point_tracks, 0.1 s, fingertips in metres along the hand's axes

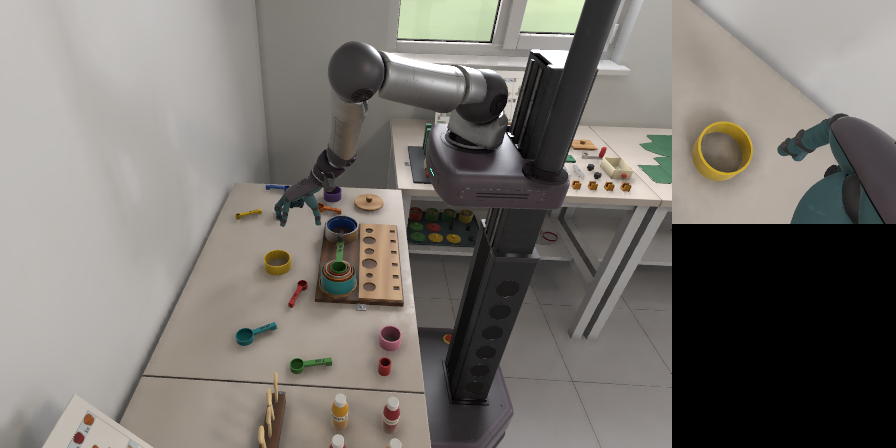R -101 -9 1222, -1 81 59, -100 -3 3, 84, tips 15 -3 125, 23 94 128, 7 97 125, -10 40 66, -21 39 59. Base. Camera 845, 2 -81 -59
0: (297.0, 182.5, 1.151)
1: (317.5, 220.2, 1.220)
2: (280.3, 219.1, 1.223)
3 thumb: (0.015, -0.003, 0.125)
4 index: (0.023, 0.094, 0.128)
5 middle: (0.007, 0.097, 0.125)
6 ring: (-0.010, 0.040, 0.066)
7 little: (-0.021, 0.039, 0.059)
base: (0.000, 0.000, 0.000)

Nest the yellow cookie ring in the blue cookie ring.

0: (277.3, 202.3, 1.143)
1: (299.1, 239.0, 1.213)
2: (261.4, 237.8, 1.216)
3 thumb: (0.015, -0.004, 0.125)
4 index: (0.024, 0.097, 0.126)
